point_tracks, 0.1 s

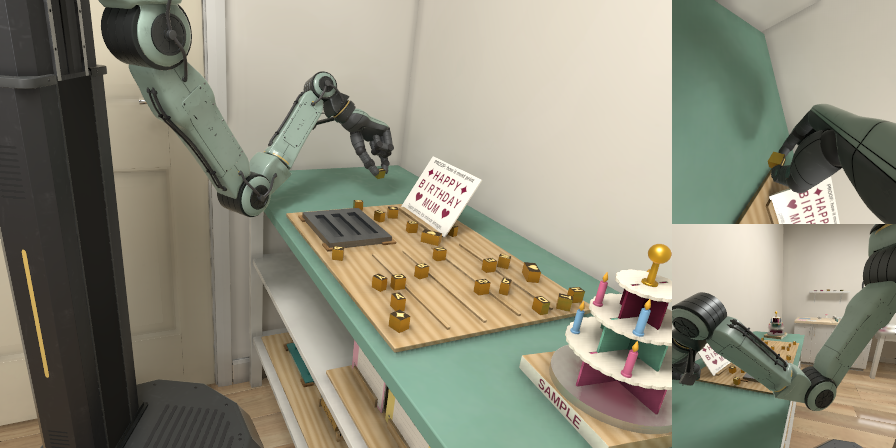R 117 -150 1356, 33 94 -8, 76 -21 61, 8, tips 19 37 148, 21 74 150, 8 54 76, -13 51 68. Base. Camera 452, 6 -92 -38
0: (363.9, 125.8, 1.365)
1: (374.9, 168.0, 1.347)
2: (382.2, 166.5, 1.364)
3: (0.019, 0.037, 0.148)
4: (0.021, 0.074, 0.150)
5: (0.008, 0.054, 0.076)
6: (-0.013, 0.051, 0.068)
base: (0.000, 0.000, 0.000)

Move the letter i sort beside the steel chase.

0: (370.9, 133.5, 1.322)
1: (383.5, 176.4, 1.302)
2: (389.0, 175.4, 1.314)
3: (0.021, 0.047, 0.146)
4: (0.022, 0.066, 0.147)
